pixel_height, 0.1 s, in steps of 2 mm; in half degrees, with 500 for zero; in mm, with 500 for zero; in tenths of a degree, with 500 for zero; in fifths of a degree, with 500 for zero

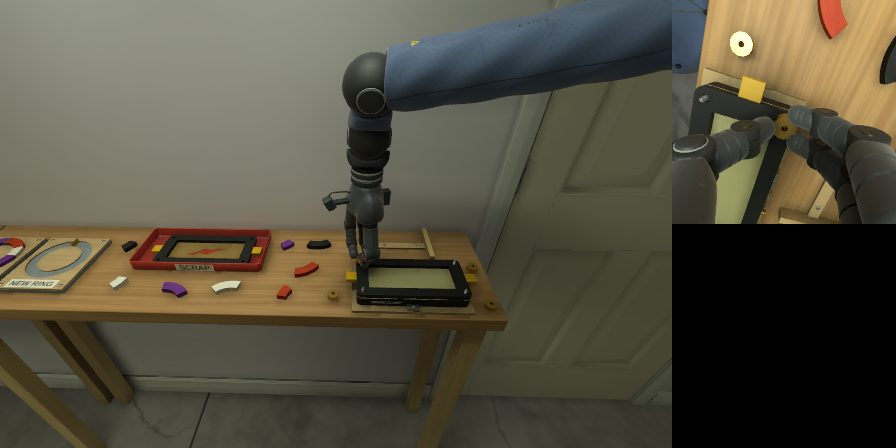R 56 465 545, 0 100 -1, -23 0 97, 11, tips 0 -20 176, 15 13 178, -15 14 179. Base. Head 2 35. Camera 1413, 0 58 82, 100 0 0

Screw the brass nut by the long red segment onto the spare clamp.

R361251476500501500503t500498500i500502500m500502500 B500500500 E500500
